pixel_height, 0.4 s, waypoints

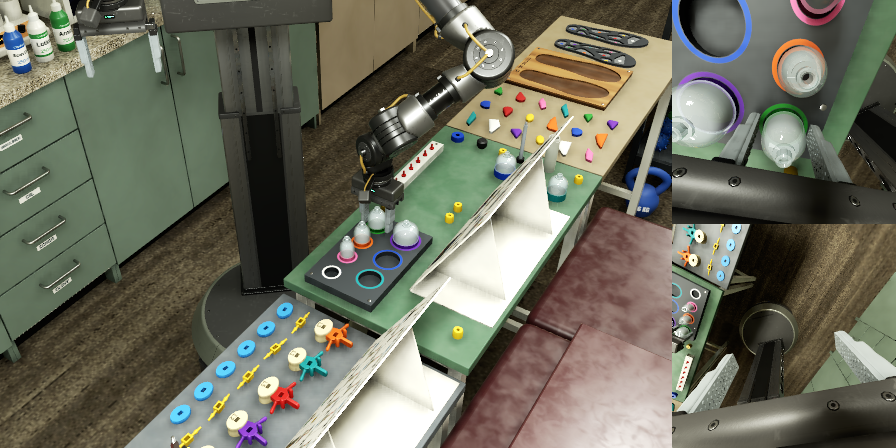R -399 633 1220, 0 100 0, -99 0 -12, 110. L 68 1091 1318, 0 100 0, -82 0 57, 54. Base. Camera 1125, -2 64 77, 100 2 0

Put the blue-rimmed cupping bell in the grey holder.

R123066492 L378211061 B500500500
